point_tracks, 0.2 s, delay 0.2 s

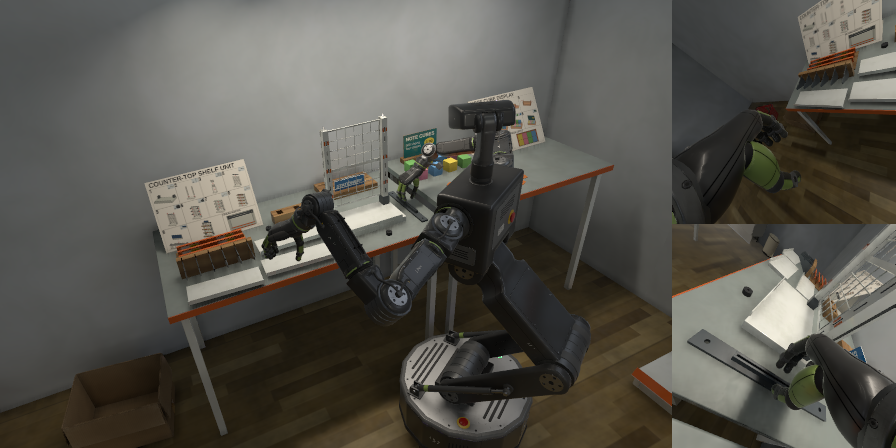R 325 -121 2038, 0 86 50, -91 21 -35, 24, tips 15 27 124, 24 67 126, 6 67 125, -10 41 66, -22 39 60. L -141 85 1287, -1 82 57, 93 22 -29, 56, tips 15 -11 124, 21 -82 125, 4 -83 125, -13 -82 122, -27 -85 109. Base. Camera 1798, -7 -84 -53
0: (409.4, 171.5, 1.977)
1: (411.4, 195.1, 2.045)
2: (403.0, 197.0, 2.030)
3: (0.015, 0.027, 0.124)
4: (0.024, 0.067, 0.126)
5: (0.006, 0.067, 0.125)
6: (-0.010, 0.041, 0.066)
7: (-0.022, 0.039, 0.060)
10: (283.3, 217.7, 1.219)
11: (297.7, 256.0, 1.276)
12: (273.5, 249.6, 1.298)
13: (0.015, -0.011, 0.124)
14: (0.021, -0.082, 0.125)
15: (0.004, -0.083, 0.125)
16: (-0.013, -0.082, 0.122)
17: (-0.027, -0.085, 0.109)
base: (0.000, 0.000, 0.000)

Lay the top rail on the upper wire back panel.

0: (408.3, 175.9, 1.990)
1: (410.1, 199.2, 2.059)
2: (401.7, 201.1, 2.043)
3: (0.015, 0.028, 0.124)
4: (0.024, 0.066, 0.126)
7: (-0.021, 0.039, 0.060)
10: (283.3, 217.7, 1.219)
11: (297.7, 256.0, 1.276)
12: (273.4, 249.7, 1.298)
13: (0.015, -0.010, 0.124)
14: (0.021, -0.083, 0.125)
